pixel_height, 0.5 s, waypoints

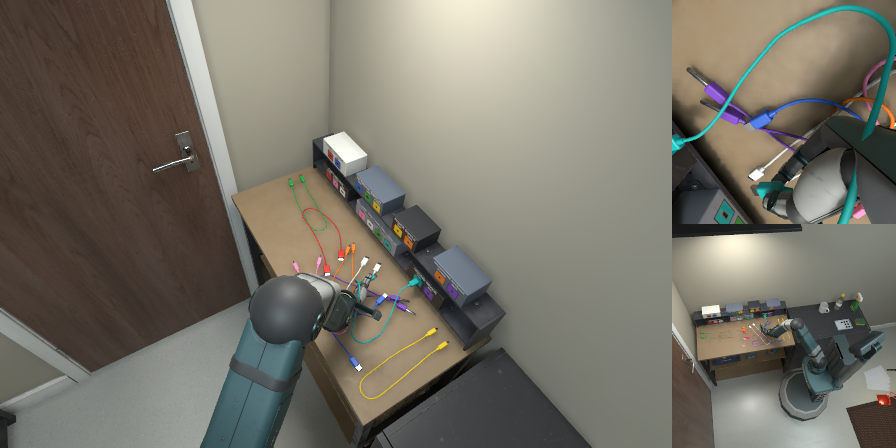R 114 899 559, 49 6 87, -14 99 1, 0, tips 15 36 124, 16 57 126, 6 45 63. Base. Camera 977, 2 76 65, 100 -3 0

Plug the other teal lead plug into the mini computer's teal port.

R369254062504495498500t503526490i505475489m500500500 B500500500
